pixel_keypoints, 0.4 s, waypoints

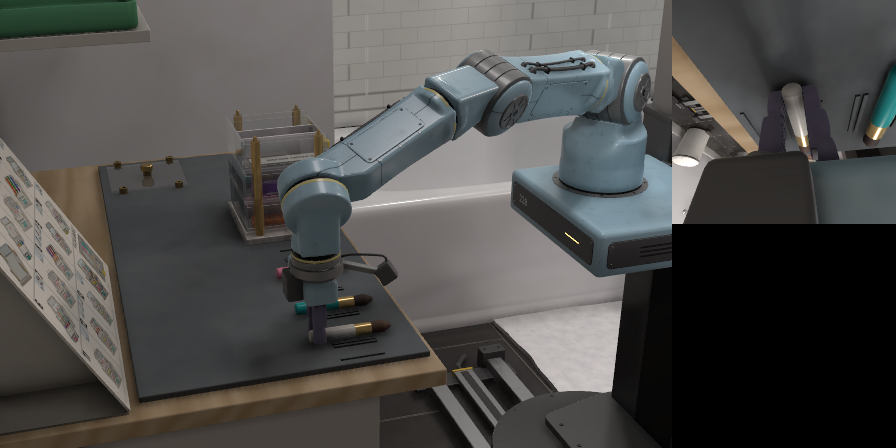R -23 144 1291, 2 92 39, -27 -37 89, 16. Base. Camera 665, -1 -92 -39

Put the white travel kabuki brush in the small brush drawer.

R479500496483633497477617494
